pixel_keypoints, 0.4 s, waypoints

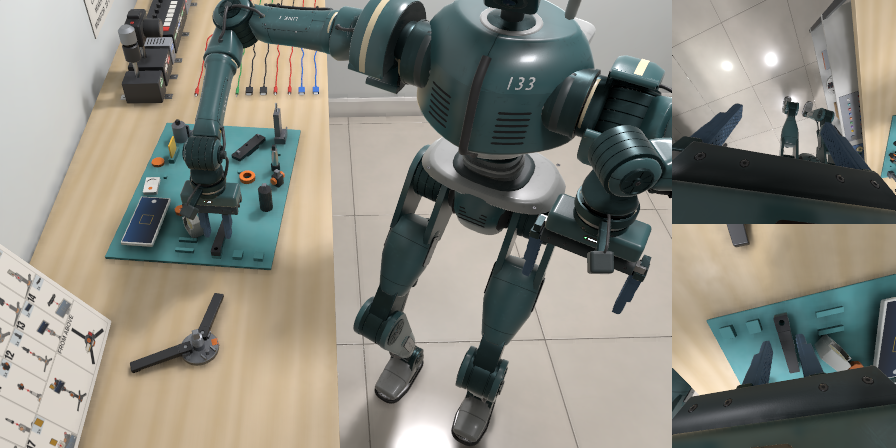R -249 15 1342, 0 71 70, -100 -6 7, 34. L 313 78 838, 0 70 71, -85 -38 37, 110. Base. Camera 1025, 0 -70 -71

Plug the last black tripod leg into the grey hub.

R374463516395524516370523516 B500500500
